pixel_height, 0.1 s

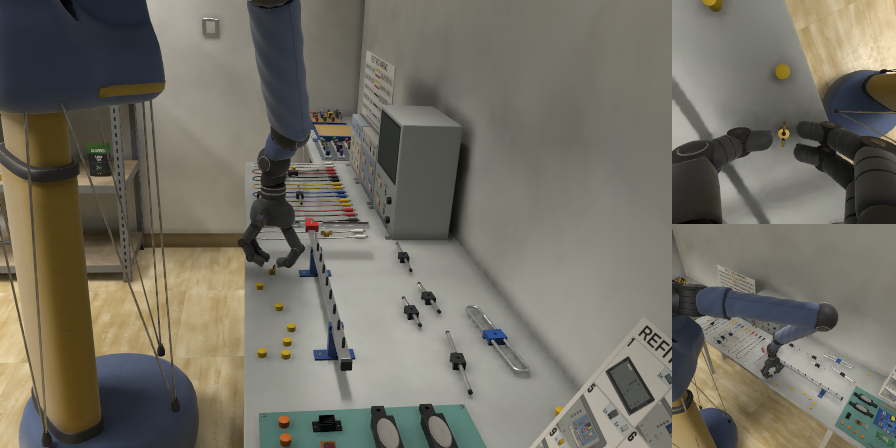R -123 649 1355, 0 100 0, -94 0 34, 25, tips 0 -25 158, 15 23 160, -15 23 160. Base. Camera 676, 2 37 93, 100 -6 0

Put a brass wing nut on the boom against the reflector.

R271264025500500500501t500500500i500500500m500500500 B500500500
